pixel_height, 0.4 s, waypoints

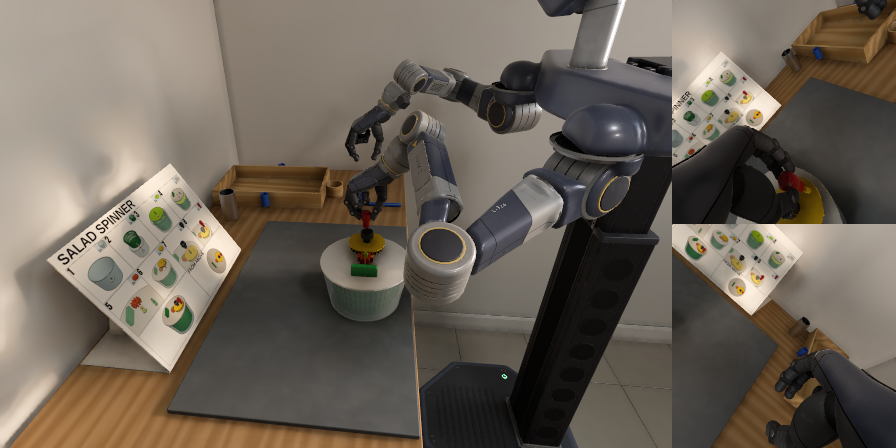R 74 402 1042, 0 100 0, -100 0 3, 33, tips 15 23 124, 24 71 125, 6 71 125, -10 40 66, -21 39 60. L 62 443 783, 0 100 -1, 92 0 -40, 15, tips 15 -32 124, 24 -63 125, 6 -62 125, -10 -42 56, -22 -42 51. Base. Camera 637, -1 51 86, 100 2 0

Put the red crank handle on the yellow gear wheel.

R364155235t500500500i500500501m500500500l499500499 L368215189501500501485t501486496i499507498m500507497r500500500l501501500 B500499500
